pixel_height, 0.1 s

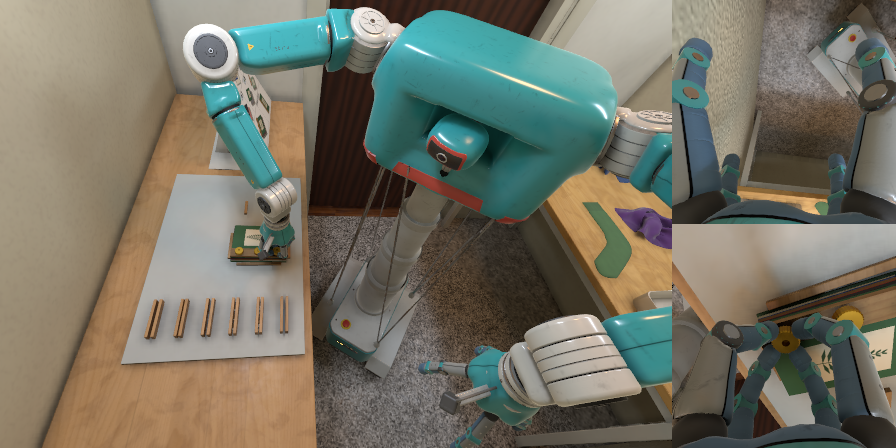R -59 739 454, 0 100 -1, -50 0 86, 17, tips 0 -15 123, 18 0 123, 0 15 122, -14 0 122. L 268 495 74, 0 100 0, -87 0 49, 126, tips 0 73 123, 73 0 123, 0 -73 123, -73 0 123. Base. Camera 793, 11 79 60, 99 -13 0

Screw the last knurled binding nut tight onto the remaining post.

R276248054500553500485t500512494i483500492m500485492r515500492 L469394298500500500500 B500500500
